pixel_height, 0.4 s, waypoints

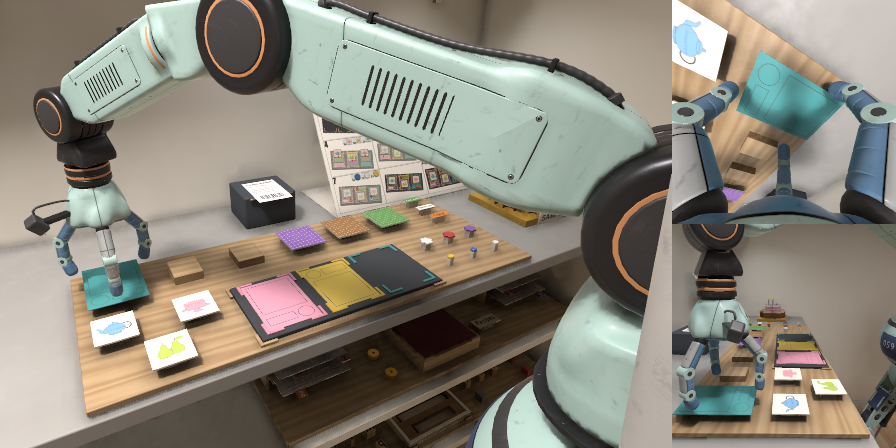R -355 398 634, 0 100 0, -51 0 86, 109, tips 0 -63 147, 54 31 147, -54 31 147. Base. Camera 460, 1 44 90, 100 -2 0

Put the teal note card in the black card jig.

R112279040500500500502t500499500i501500500m499501500
